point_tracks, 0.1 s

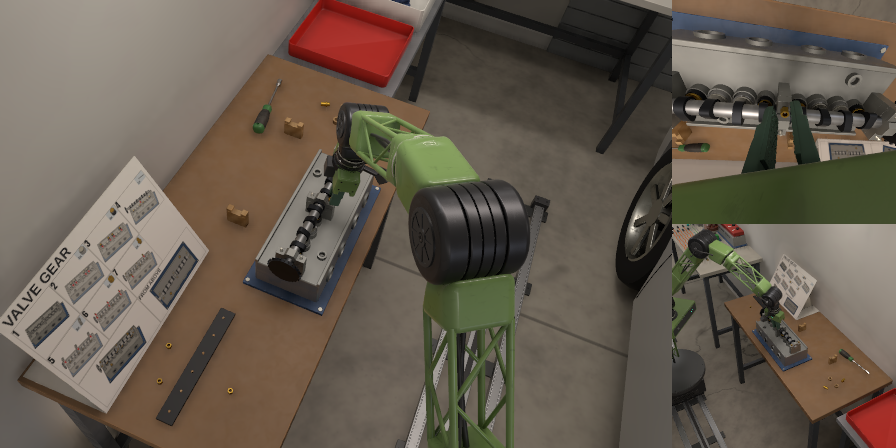R -6 -55 1342, -24 56 79, 0 81 -58, 18. Base. Camera 1205, 11 -58 -81
0: (346.0, 165.1, 1.247)
1: (332.5, 192.3, 1.353)
2: (332.5, 205.5, 1.331)
base: (0.000, 0.000, 0.000)

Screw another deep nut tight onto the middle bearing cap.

0: (345.7, 163.5, 1.246)
1: (331.2, 191.6, 1.350)
2: (333.3, 204.8, 1.329)
